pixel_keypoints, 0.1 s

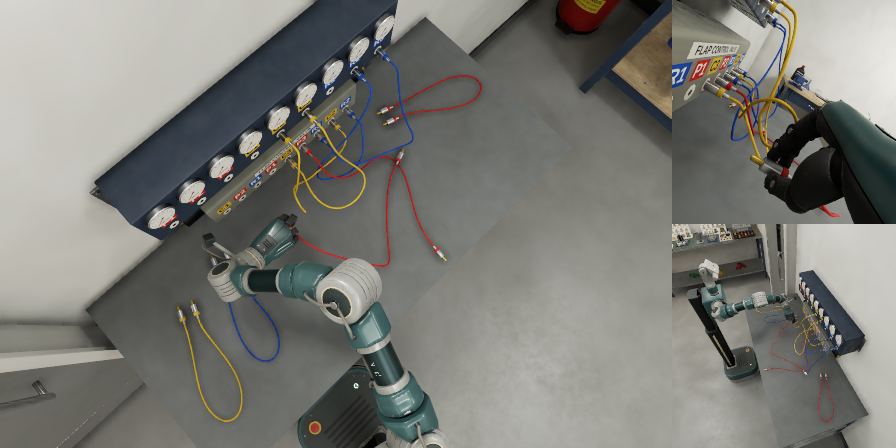R -121 0 1179, 32 -25 91, 64 -65 -40, 10, tips 17 29 124, 25 54 126, 9 53 124, -10 43 56, -22 42 50. Base. Camera 1322, 0 -22 -97

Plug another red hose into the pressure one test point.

R434492513452478510457471513t503528490i496488495m496487493r500499500l500500500 B500500500
